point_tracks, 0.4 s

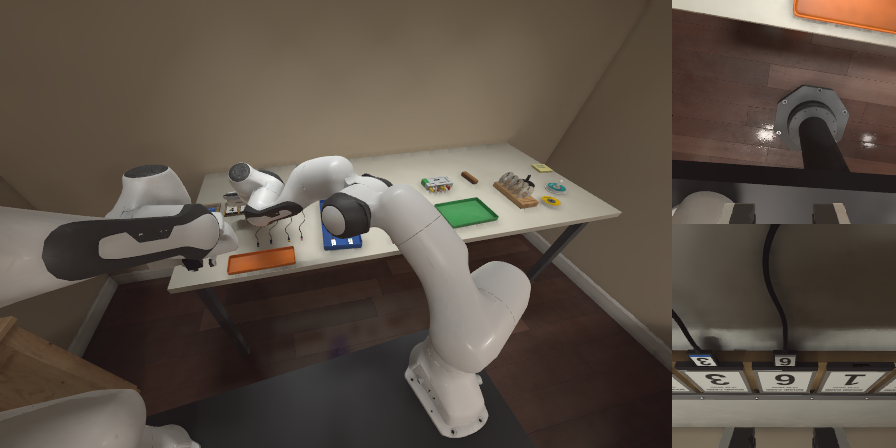R -336 -88 1036, -11 27 96, -98 15 -15, 30. L -350 106 643, 0 73 68, 93 -24 26, 30. Camera 720, 0 -73 -68
0: (249.6, 191.2, 0.921)
1: (262.0, 201.5, 1.040)
2: (249.9, 203.1, 1.032)
10: (182.8, 231.1, 0.561)
11: (212.3, 260.6, 0.649)
12: (191.8, 266.1, 0.636)

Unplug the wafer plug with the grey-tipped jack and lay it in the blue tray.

0: (252.6, 198.4, 0.959)
1: (264.2, 207.6, 1.078)
2: (252.5, 209.2, 1.070)
10: (182.6, 231.1, 0.561)
11: (212.1, 260.7, 0.649)
12: (191.7, 266.1, 0.636)
